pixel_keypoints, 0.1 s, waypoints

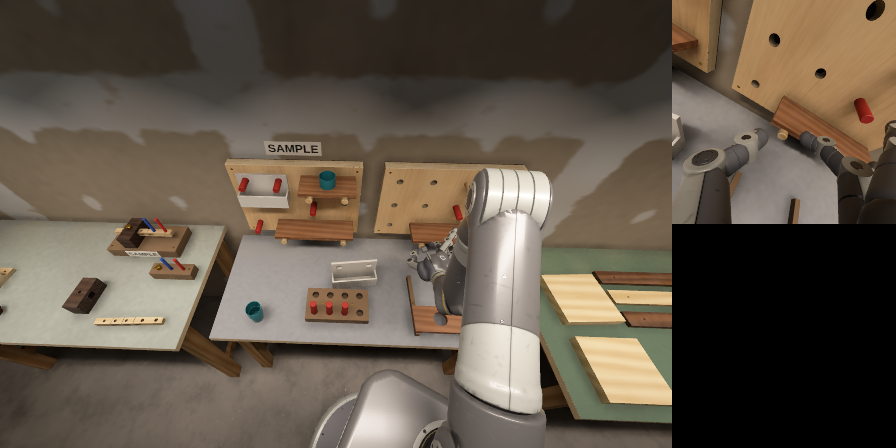R 332 95 973, 4 -41 91, 88 -43 -23, 42, tips 0 -33 175, 30 125 156, 0 32 178, -30 122 159. Base. Head 28 50. Camera 1045, 0 -64 -77

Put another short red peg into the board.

R582565486565551493583538496t500499500i500500500m500500500r500504496 B500500501
